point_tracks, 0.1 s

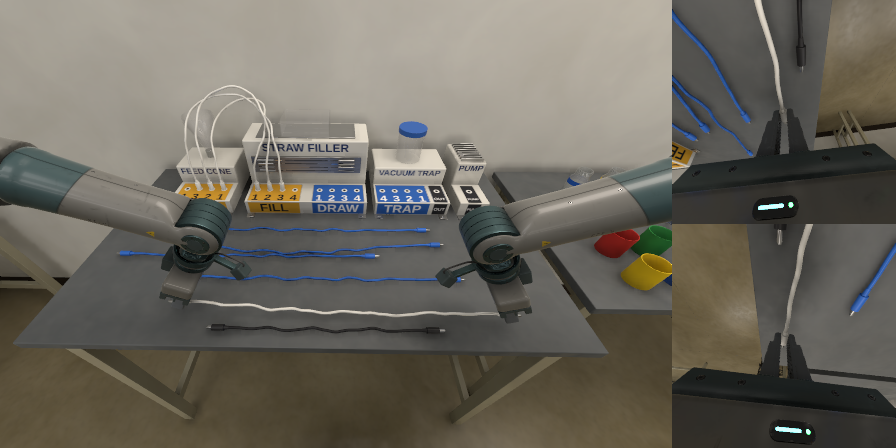R 359 184 558, 49 65 58, 5 -69 72, 12. L -335 162 581, -49 61 62, -4 69 -72, 12. Base. Camera 569, 0 -73 -69
0: (500.1, 281.5, 0.488)
1: (511.3, 318.9, 0.547)
2: (505.0, 304.7, 0.570)
10: (188.8, 270.1, 0.507)
11: (176.6, 304.7, 0.570)
12: (183.3, 291.6, 0.593)
base: (0.000, 0.000, 0.000)

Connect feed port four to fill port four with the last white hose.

0: (508.3, 254.0, 0.453)
1: (514.2, 299.2, 0.511)
2: (511.7, 290.2, 0.526)
10: (166.3, 242.7, 0.471)
11: (160.2, 285.2, 0.534)
12: (163.7, 276.8, 0.549)
